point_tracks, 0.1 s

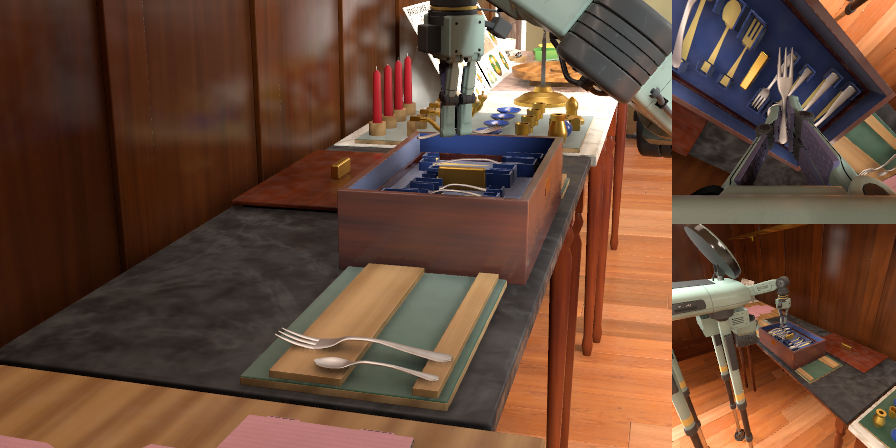R 162 -140 1324, 3 96 28, 35 25 -90, 7. Base. Camera 1197, -2 -96 -28
0: (452.4, 33.8, 1.291)
1: (447.3, 120.3, 1.336)
2: (456.1, 123.3, 1.312)
base: (0.000, 0.000, 0.000)

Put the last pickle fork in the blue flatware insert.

0: (456.3, 32.2, 1.334)
1: (454.2, 116.2, 1.377)
2: (456.7, 118.6, 1.358)
